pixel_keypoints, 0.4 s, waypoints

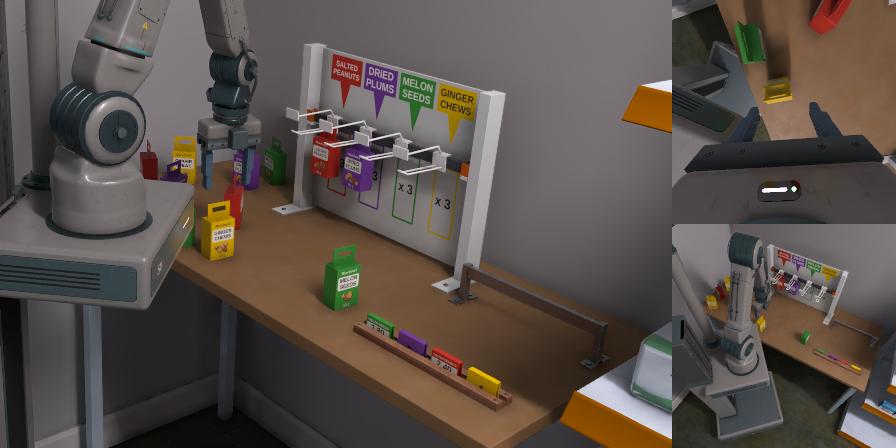R -209 -84 1681, -10 91 41, 83 -15 54, 72. Base. Camera 707, 8 -93 -36

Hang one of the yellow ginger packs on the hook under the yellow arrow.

R388362502364455500405445504
